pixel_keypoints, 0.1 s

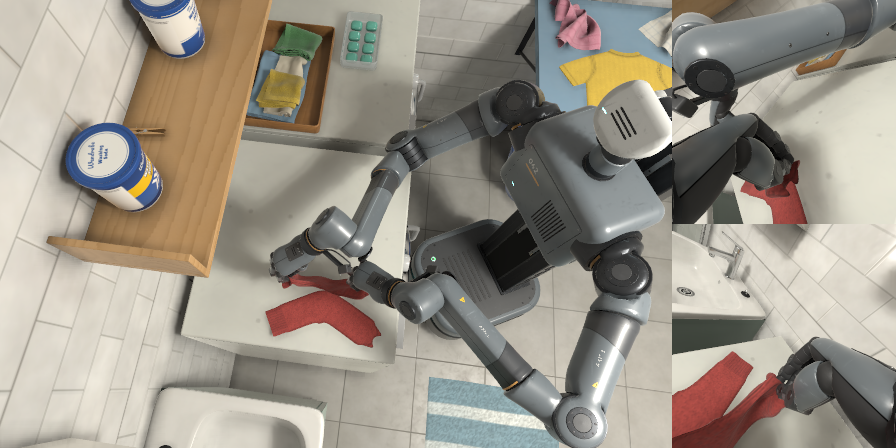R -114 123 1139, -10 37 92, -93 30 -22, 0, tips 17 46 120, 24 58 125, 6 57 124, -13 52 121. L 73 137 1134, -11 27 96, 81 59 -7, 0, tips 17 -47 120, 24 -54 124, 6 -57 125, -13 -50 121. Base. Camera 2095, 0 -33 -94

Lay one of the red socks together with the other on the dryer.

R453562497456581498448585497t503519490i499482492m500493496r500500500 L537581497t503482490i499515493m500509496r500500500
